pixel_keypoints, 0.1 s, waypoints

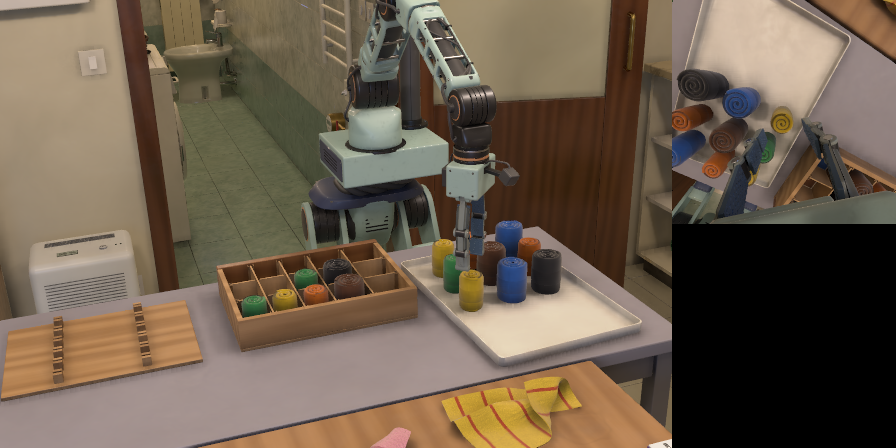R 250 52 1598, 5 92 39, -48 36 -80, 63. Base. Camera 801, -5 -92 -39

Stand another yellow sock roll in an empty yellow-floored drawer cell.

R634453502641530501625556501 B500500500
